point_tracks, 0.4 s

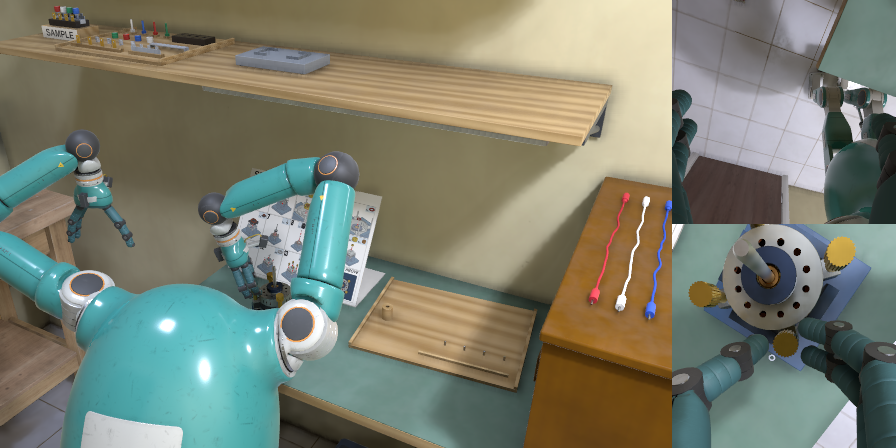R -200 152 1512, 30 79 53, 11 53 -84, 22, tips 0 -20 145, 12 18 147, -12 20 146. L -563 34 1497, 0 89 46, 98 10 -20, 126, tips 0 75 145, 12 -74 147, -12 -74 147. Camera 1815, 0 -89 -46
0: (233.4, 247.3, 1.448)
1: (252.6, 280.3, 1.530)
2: (252.5, 290.9, 1.494)
3: (0.000, -0.020, 0.145)
4: (0.012, 0.018, 0.147)
5: (-0.012, 0.020, 0.146)
10: (91.2, 191.5, 1.441)
11: (128.1, 240.3, 1.482)
12: (73.2, 233.9, 1.511)
13: (0.000, 0.075, 0.145)
14: (0.012, -0.074, 0.147)
15: (-0.012, -0.074, 0.147)

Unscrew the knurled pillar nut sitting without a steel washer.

0: (234.0, 247.4, 1.448)
1: (257.6, 281.9, 1.518)
2: (248.7, 289.1, 1.505)
3: (0.000, -0.014, 0.145)
4: (0.012, 0.009, 0.146)
5: (-0.012, 0.014, 0.146)
10: (91.1, 191.5, 1.441)
11: (128.0, 240.2, 1.482)
12: (73.1, 233.9, 1.511)
